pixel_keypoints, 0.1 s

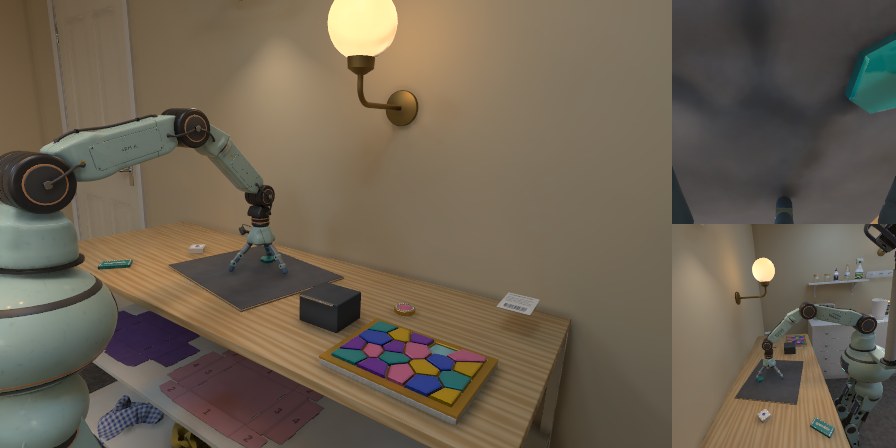R -255 148 1437, -2 97 25, 90 -9 42, 142, tips 0 -104 133, 93 54 131, -91 53 134. Base. Camera 493, 2 -97 -23

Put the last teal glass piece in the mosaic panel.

R425511496401566496448556496i498499502m500500500
